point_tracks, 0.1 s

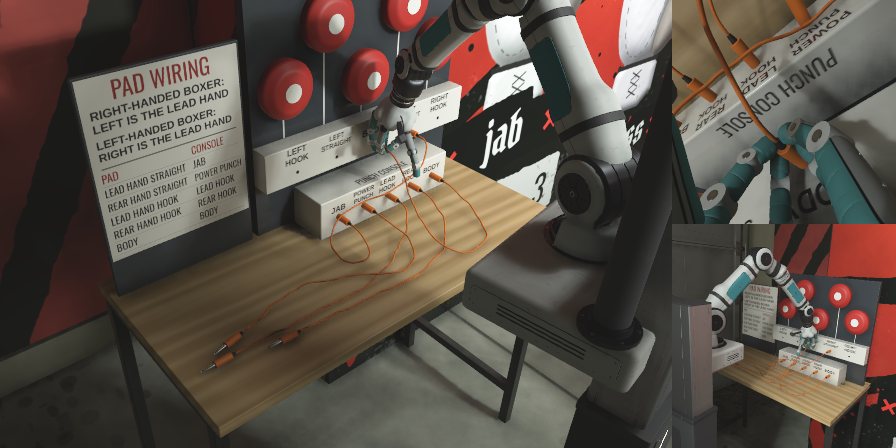R 120 -194 1645, -22 64 74, -60 -69 42, 87, tips 0 -119 127, 9 -7 147, 13 11 150, -14 13 151, -9 -7 147. Base. Camera 942, 1 -83 -56
0: (396.6, 109.1, 1.556)
1: (396.4, 159.6, 1.622)
2: (369.5, 132.3, 1.667)
3: (0.000, -0.119, 0.127)
4: (0.009, -0.007, 0.147)
5: (0.013, 0.011, 0.150)
6: (-0.014, 0.013, 0.151)
7: (-0.009, -0.007, 0.147)
base: (0.000, 0.000, 0.000)

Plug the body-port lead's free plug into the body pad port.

0: (394.1, 107.7, 1.561)
1: (391.8, 155.9, 1.632)
2: (368.9, 132.3, 1.669)
4: (-0.002, 0.007, 0.138)
5: (0.006, 0.010, 0.148)
6: (-0.005, 0.012, 0.148)
7: (0.001, 0.008, 0.138)
